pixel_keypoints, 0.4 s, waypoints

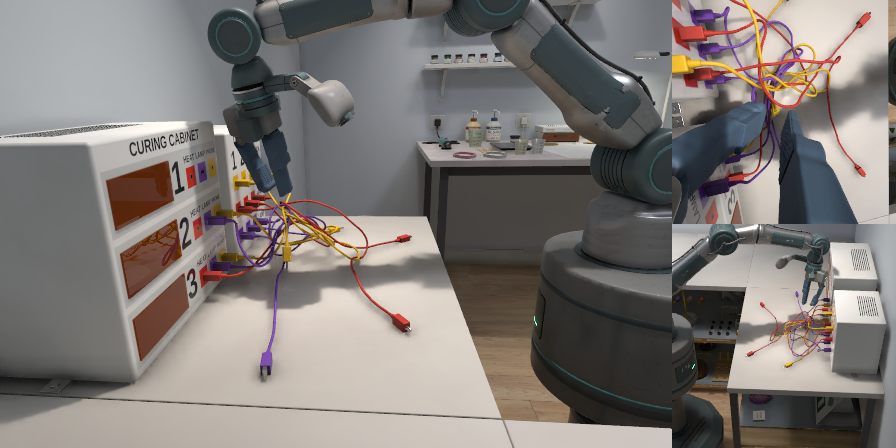R -94 -65 739, 21 85 47, 87 6 -49, 21. Base. Camera 314, -3 -95 -30

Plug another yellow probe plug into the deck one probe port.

R441383436442469472468468491 B500500500
